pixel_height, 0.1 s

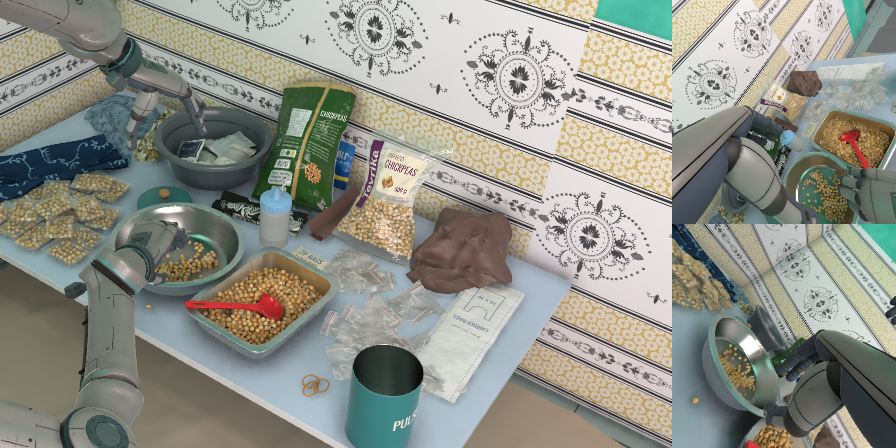R -201 968 1153, 32 83 46, -8 -46 88, 38, tips 15 21 122, 21 74 123, 4 74 123, -12 75 119, -28 76 107. L -195 752 1198, 0 100 0, -87 0 -50, 93, tips 15 10 122, 21 -103 119, 4 -105 123, -13 -106 119, -28 -102 98. Camera 1095, 5 60 80, 100 -9 0

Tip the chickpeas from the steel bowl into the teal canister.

R161260121502498498501t500500500i500501500m500500500r500500500l500501501 L166134343
